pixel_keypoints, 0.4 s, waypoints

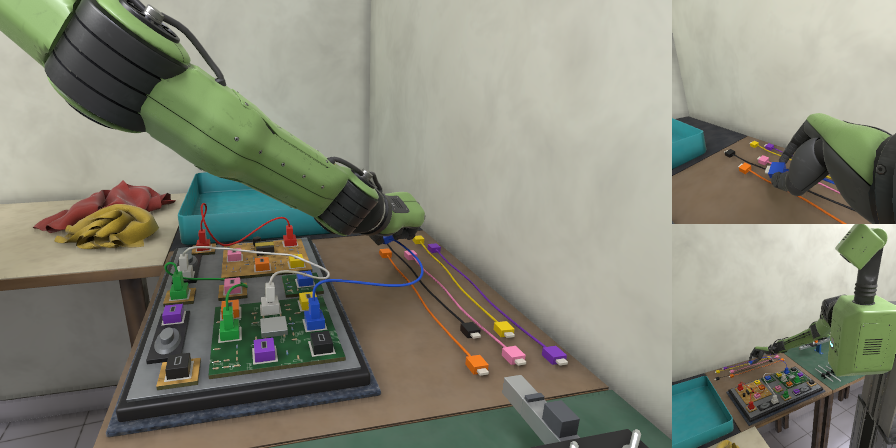R 90 19 763, -2 52 85, 87 -42 27, 7, tips 16 30 124, 16 60 125, 7 44 63, -10 42 56. Base. Camera 359, -1 -95 -32

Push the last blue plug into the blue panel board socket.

R538393506536494464542484471t501518494i502483494m500500500r500499500 B500500500
